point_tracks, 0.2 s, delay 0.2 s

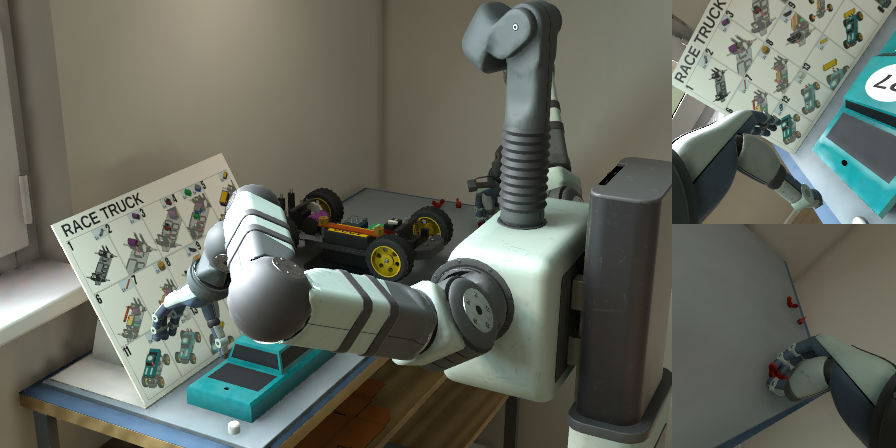R 323 1 2158, 1 94 34, -22 -33 92, 11, tips 12 27 104, 20 51 105, 6 51 105, -8 34 55. L -202 172 1444, 2 94 33, 77 20 -60, 81, tips 13 16 99, 17 -95 101, 4 -96 102, -11 -96 99. Base. Camera 772, -1 -94 -35
0: (487.4, 170.0, 2.116)
1: (487.5, 225.8, 2.144)
2: (482.5, 221.0, 2.172)
3: (0.012, 0.027, 0.104)
4: (0.020, 0.051, 0.105)
5: (0.006, 0.051, 0.105)
6: (-0.008, 0.034, 0.055)
10: (189.5, 264.9, 1.404)
11: (219.4, 352.1, 1.413)
12: (171.3, 333.0, 1.474)
13: (0.013, 0.016, 0.099)
14: (0.017, -0.095, 0.101)
15: (0.004, -0.096, 0.102)
16: (-0.011, -0.096, 0.099)
base: (0.000, 0.000, 0.000)

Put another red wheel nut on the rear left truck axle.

0: (487.3, 170.0, 2.117)
1: (486.6, 225.0, 2.149)
2: (483.3, 221.8, 2.167)
3: (0.012, 0.028, 0.105)
4: (0.020, 0.050, 0.105)
5: (0.006, 0.047, 0.105)
10: (189.5, 264.9, 1.404)
11: (219.3, 352.0, 1.414)
12: (171.2, 332.9, 1.474)
14: (0.018, -0.096, 0.100)
15: (0.003, -0.097, 0.101)
16: (-0.010, -0.096, 0.099)
